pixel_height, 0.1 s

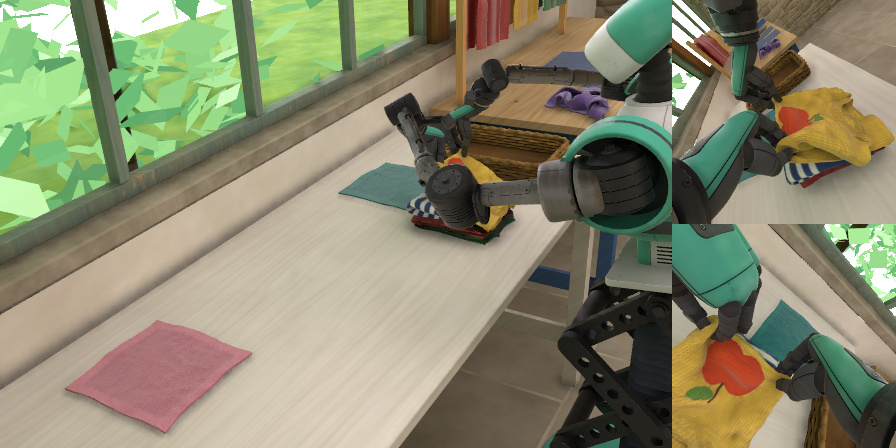R 265 718 1790, 9 99 -5, -82 10 56, 2, tips 11 36 125, 21 52 126, 3 54 127, -13 48 122, -28 49 110. L 190 716 1685, 5 100 5, -53 7 -84, 0, tips 18 -44 121, 20 -60 125, 4 -57 125, -12 -53 122, -28 -54 110. Base. Camera 880, -3 45 89, 100 7 0

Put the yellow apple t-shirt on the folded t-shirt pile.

R453158141502499502498t509533485i498481491m502489494r500499500l500500500 L428176143501499501500t501481491i500517493m500508496r500499500l500500500 B500500500
